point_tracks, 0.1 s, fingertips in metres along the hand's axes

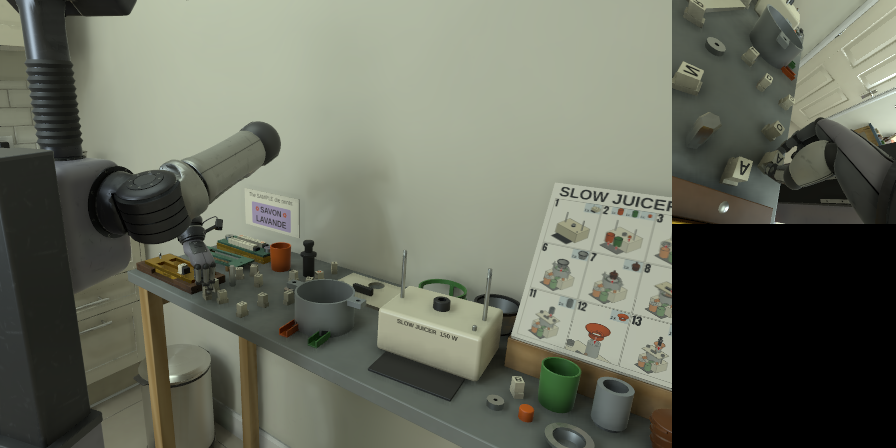R -305 152 1121, -2 96 28, 55 24 -80, 6, tips 13 25 104, 13 51 105, 5 37 59, -8 34 53. Base. Camera 1331, 2 -96 -28
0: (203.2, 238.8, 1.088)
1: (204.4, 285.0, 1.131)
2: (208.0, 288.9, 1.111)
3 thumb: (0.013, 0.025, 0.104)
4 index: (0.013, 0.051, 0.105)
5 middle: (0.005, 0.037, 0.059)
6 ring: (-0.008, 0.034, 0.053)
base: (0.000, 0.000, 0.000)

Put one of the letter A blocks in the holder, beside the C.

0: (203.1, 236.4, 1.087)
1: (204.6, 283.2, 1.128)
2: (207.5, 286.2, 1.112)
3 thumb: (0.014, 0.039, 0.100)
4 index: (0.015, 0.037, 0.100)
5 middle: (0.005, 0.037, 0.057)
6 ring: (-0.008, 0.034, 0.051)
